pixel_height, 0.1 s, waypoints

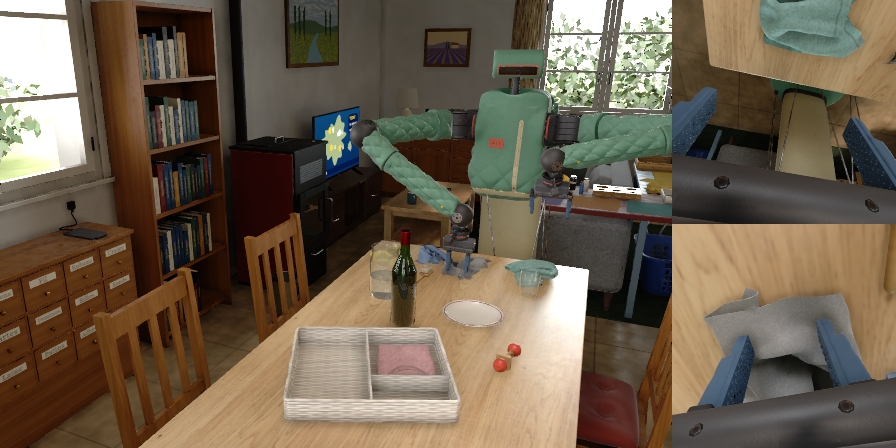R 455 784 1959, 0 100 0, -90 0 44, 55. L 770 559 1941, 13 95 28, -90 0 43, 110. Base. Camera 811, 0 30 95, 100 0 0

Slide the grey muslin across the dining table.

R456269021500500500500 L548211251 B500500500
